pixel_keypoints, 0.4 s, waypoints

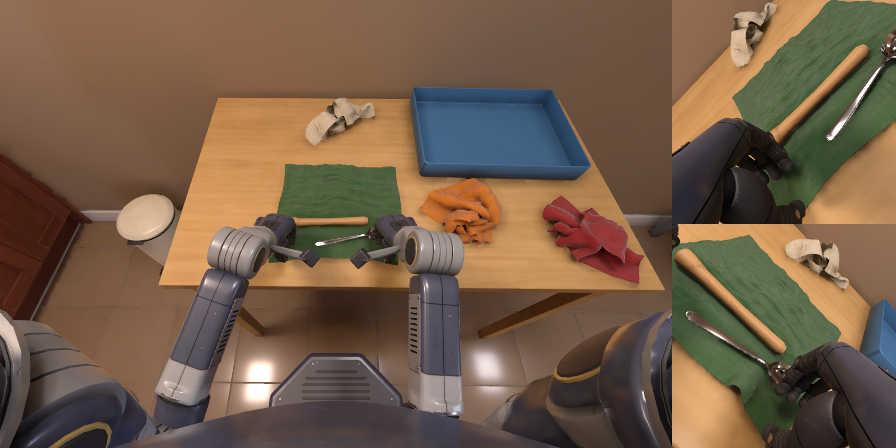R 108 56 672, 0 52 86, -18 -84 51, 30, tips 15 25 124, 21 69 125, 4 70 125, -12 70 122, -27 72 109. L -112 55 681, 0 51 86, -17 85 -51, 29, tips 15 -25 124, 21 -69 125, 4 -69 125, -12 -70 122, -28 -72 109. Base. Head 0 60. Camera 1522, 0 -50 -87

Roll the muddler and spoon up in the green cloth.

R552504538547559530542527534t500499501i500500500m500500501r500501500l500500500 L443502529448556523454525527t500500500i500500500m500500500r500499500l500500500 B500500500
